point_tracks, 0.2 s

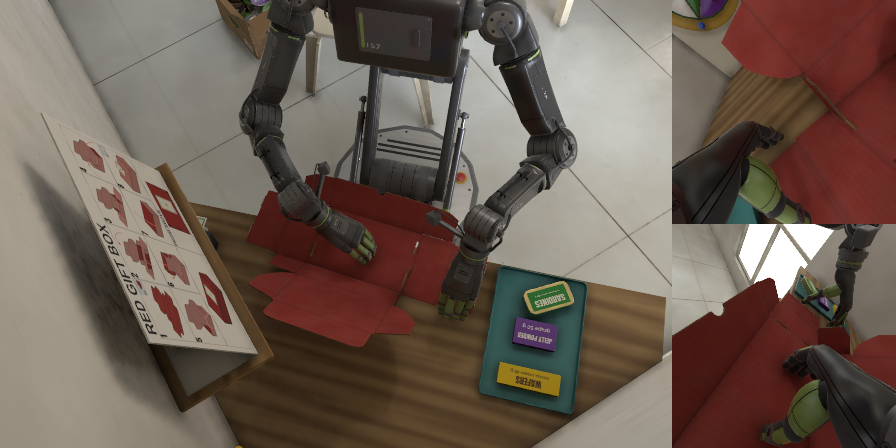R 36 44 1574, 10 41 91, 92 30 -23, 83, tips 15 -2 124, 21 96 125, 4 96 125, -13 97 121, -28 97 106. L 268 147 1493, 14 31 94, 43 -87 22, 96, tips 15 12 123, 21 -106 124, 4 -106 125, -13 -107 122, -28 -104 102. Base. Camera 2315, -9 -40 -91
0: (346.1, 220.8, 1.465)
1: (330.3, 234.8, 1.586)
2: (370.3, 248.2, 1.562)
3: (0.015, -0.002, 0.124)
4: (0.021, 0.096, 0.125)
5: (0.004, 0.096, 0.125)
6: (-0.013, 0.097, 0.121)
7: (-0.028, 0.097, 0.106)
10: (454.3, 275.0, 1.381)
11: (462.7, 264.9, 1.506)
12: (442.9, 310.6, 1.480)
13: (0.015, 0.012, 0.123)
14: (0.021, -0.106, 0.124)
15: (0.004, -0.106, 0.125)
16: (-0.013, -0.107, 0.122)
17: (-0.028, -0.104, 0.102)
base: (0.000, 0.000, 0.000)

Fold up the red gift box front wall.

0: (346.0, 219.8, 1.463)
1: (329.3, 233.7, 1.584)
2: (371.1, 247.7, 1.559)
3: (0.015, -0.004, 0.124)
4: (0.021, 0.099, 0.125)
5: (0.004, 0.098, 0.125)
6: (-0.013, 0.098, 0.121)
7: (-0.028, 0.099, 0.106)
10: (454.2, 275.7, 1.395)
11: (462.5, 265.8, 1.521)
12: (442.9, 311.1, 1.494)
